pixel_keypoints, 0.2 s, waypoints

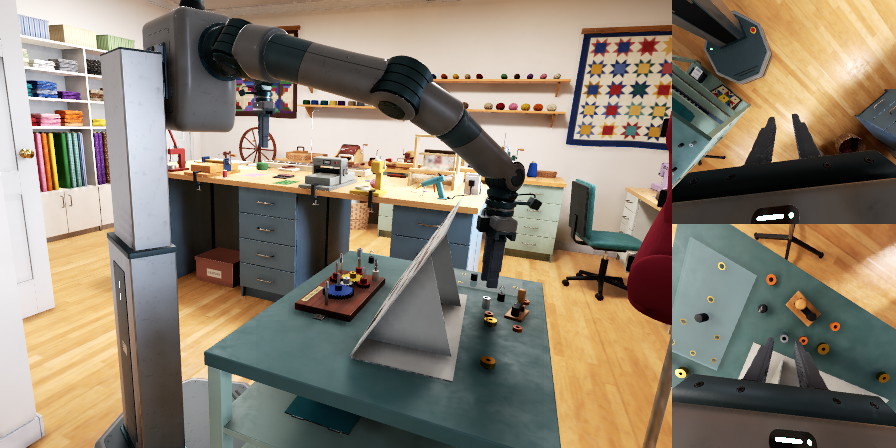R 380 137 1040, -5 97 24, -6 23 -97, 38. L -292 -320 1686, -4 97 24, -46 -23 85, 31. Base. Camera 442, 4 -97 -24

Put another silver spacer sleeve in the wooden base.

R656527506647590505654602505 L427334500 B500500500
